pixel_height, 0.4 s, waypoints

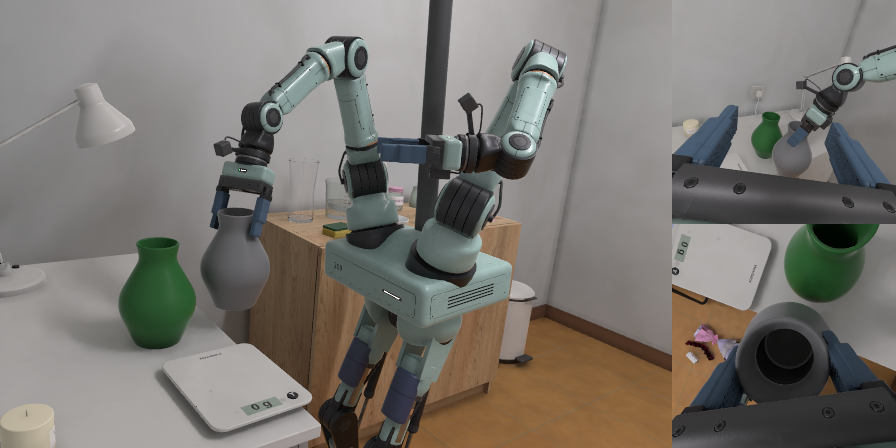R -173 285 1047, -14 93 -35, -93 0 38, 78. L 95 102 966, -100 3 2, 2 -1 100, 94. Camera 493, 2 24 97, 100 -8 0

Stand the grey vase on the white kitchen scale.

R241252210499475501490 L385148391
